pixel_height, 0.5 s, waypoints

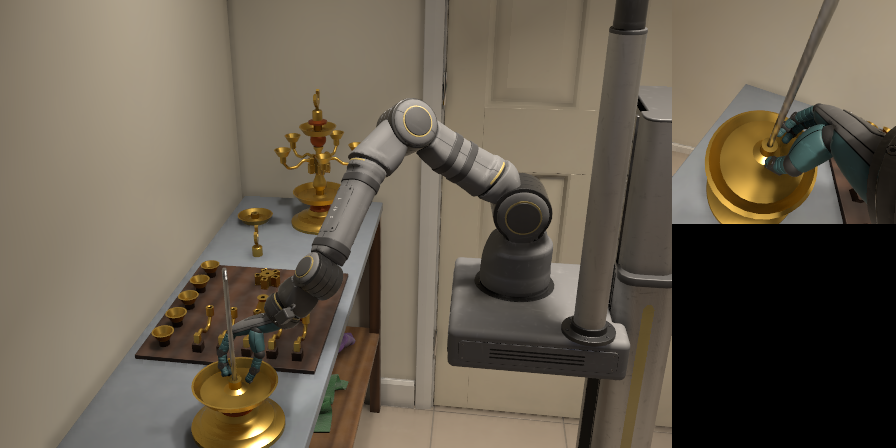R -181 756 1065, -21 90 -38, -90 -2 44, 30, tips 12 18 105, 20 60 105, 6 60 105. Base. Camera 857, -1 42 91, 100 2 0

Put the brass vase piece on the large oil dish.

R245324155531494486517t500491500i500510500m500510500 B500500500
